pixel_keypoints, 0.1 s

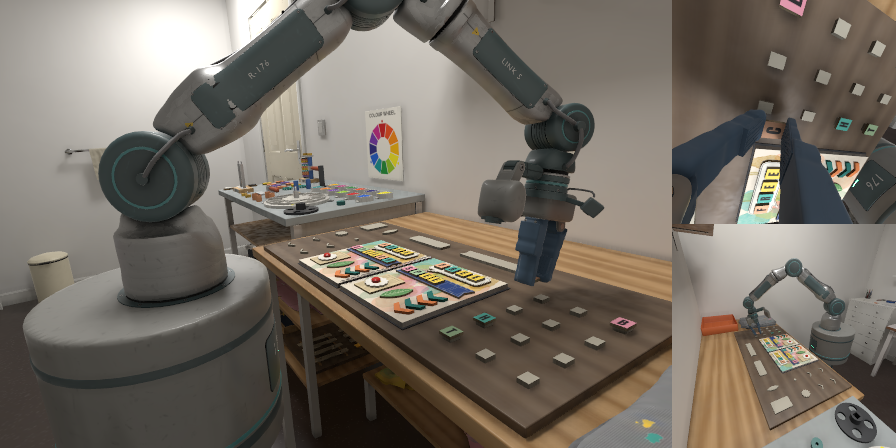R 325 90 647, -15 98 11, -87 -7 -49, 24. Camera 319, -7 -97 -23

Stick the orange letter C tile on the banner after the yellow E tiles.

R674463517668565517654565521
